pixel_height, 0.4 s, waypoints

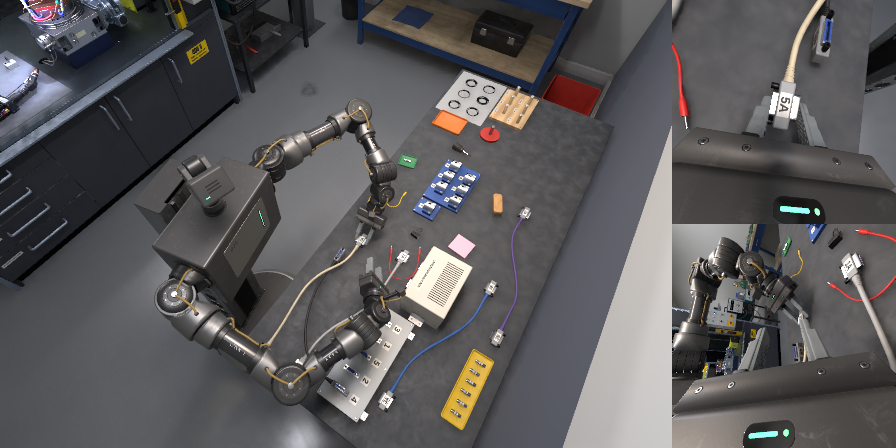R 104 1173 553, 6 32 95, 55 78 -30, 44. L 75 1316 738, -35 76 -54, -84 0 55, 35. Base. Camera 1332, -2 85 52, 100 2 0

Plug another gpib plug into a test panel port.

R373265160500500500499 L363232089497504491491 B500500500
